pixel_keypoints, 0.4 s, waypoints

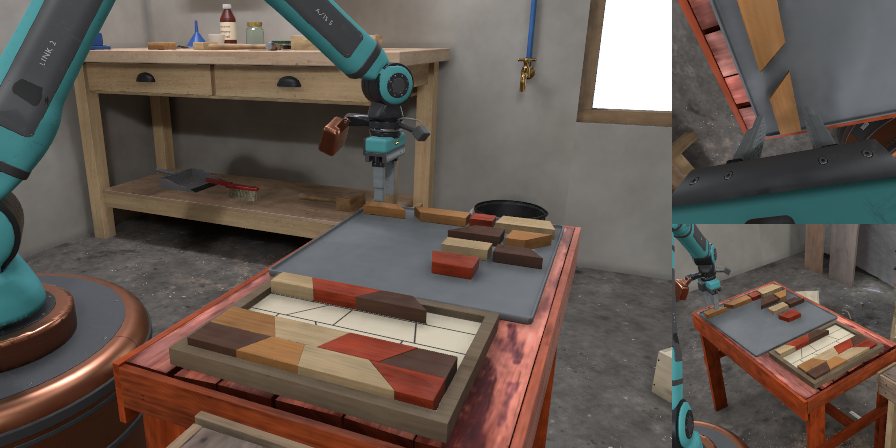R 103 -68 1240, 0 95 30, -43 28 -86, 51. Camera 926, -1 -95 -30

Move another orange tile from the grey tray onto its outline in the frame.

R549382505553458504541471505
